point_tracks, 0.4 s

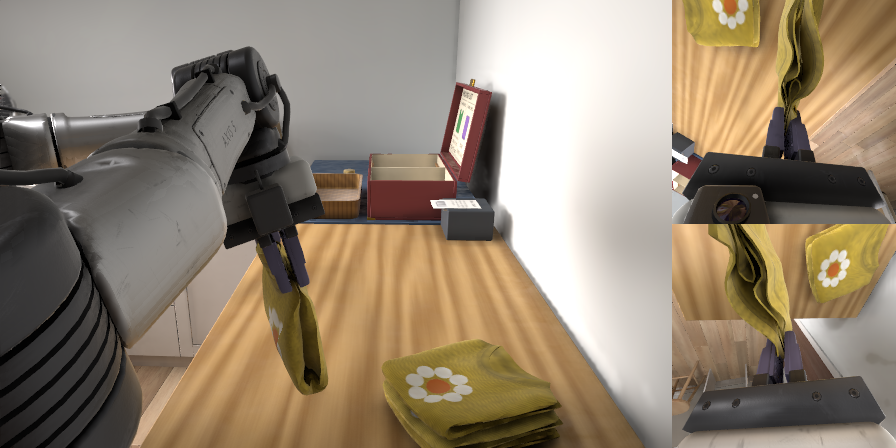R -45 47 510, 29 91 28, 93 -34 15, 7. L -84 11 626, 29 91 29, -93 34 -15, 6. Base. Camera 427, -1 -95 -31
0: (247.5, 154.4, 0.476)
1: (275.8, 276.3, 0.508)
2: (301.7, 266.6, 0.512)
10: (229.9, 136.3, 0.591)
11: (254.4, 236.3, 0.624)
12: (274.8, 228.9, 0.627)
base: (0.000, 0.000, 0.000)

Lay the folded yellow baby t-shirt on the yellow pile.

0: (279.6, 161.3, 0.457)
1: (303.6, 287.9, 0.489)
2: (329.0, 278.6, 0.494)
10: (252.2, 140.8, 0.573)
11: (275.1, 243.6, 0.605)
12: (291.4, 238.1, 0.609)
